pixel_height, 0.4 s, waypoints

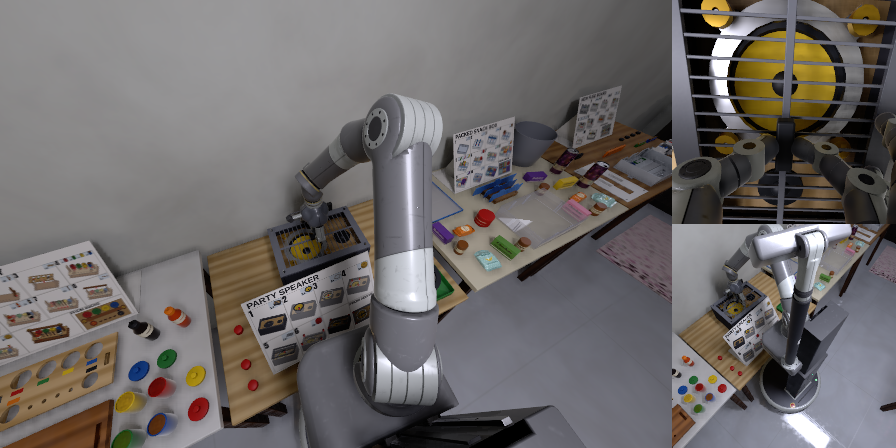R -76 762 583, 0 100 0, -38 0 93, 10, tips 0 -17 174, 30 96 176, 0 16 177, -30 95 176. Base. Camera 942, 0 77 64, 100 0 0

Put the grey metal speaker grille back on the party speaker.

R316233179500500500490t500504498i500500500m500493497r500500500 B500500499
